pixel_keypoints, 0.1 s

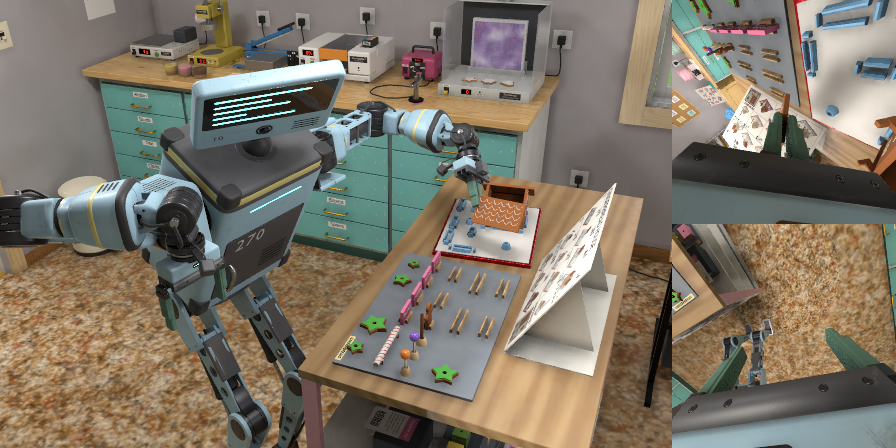R -264 160 1280, 4 87 49, -66 39 -64, 110. L 389 -57 1854, 9 91 -40, 69 24 69, 7. Base. Camera 1012, -4 -87 -49

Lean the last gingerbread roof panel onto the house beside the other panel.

R352543500 L630401517642457515638454517 B500500500
